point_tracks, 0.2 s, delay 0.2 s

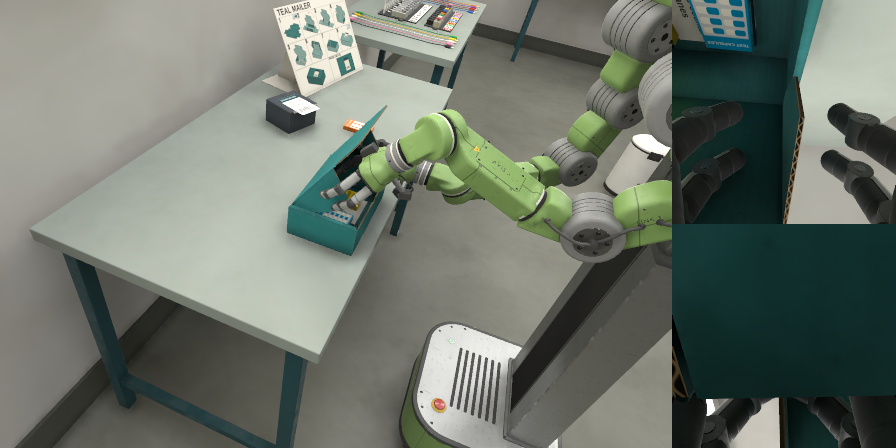R 63 -185 1121, -91 -36 20, -38 54 -75, 0, tips 19 -8 146, 18 5 146, -18 6 146, -18 -7 146. L 2 -72 934, -73 34 59, -31 61 -73, 55, tips 19 36 146, 18 -35 147, -18 -35 146, -18 35 147. Base. Camera 1506, 13 -75 -65
0: (404.5, 165.9, 1.097)
1: (361.1, 148.3, 1.128)
2: (358.4, 151.6, 1.113)
3: (0.019, -0.008, 0.146)
4: (0.018, 0.005, 0.146)
5: (-0.018, 0.006, 0.146)
6: (-0.018, -0.007, 0.146)
10: (381.0, 165.1, 0.863)
11: (330.3, 199.0, 0.907)
12: (341.1, 179.2, 0.962)
13: (0.019, 0.036, 0.146)
14: (0.018, -0.035, 0.147)
15: (-0.018, -0.035, 0.146)
16: (-0.018, 0.035, 0.147)
base: (0.000, 0.000, 0.000)

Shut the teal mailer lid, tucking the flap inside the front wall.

0: (404.5, 166.6, 1.097)
1: (361.0, 149.1, 1.128)
2: (358.4, 152.4, 1.113)
3: (0.019, 0.014, 0.134)
4: (0.018, -0.021, 0.131)
5: (-0.018, -0.024, 0.127)
6: (-0.018, 0.025, 0.125)
10: (396.9, 150.7, 0.825)
11: (345.3, 191.2, 0.864)
12: (356.2, 174.6, 0.923)
16: (-0.018, 0.036, 0.147)
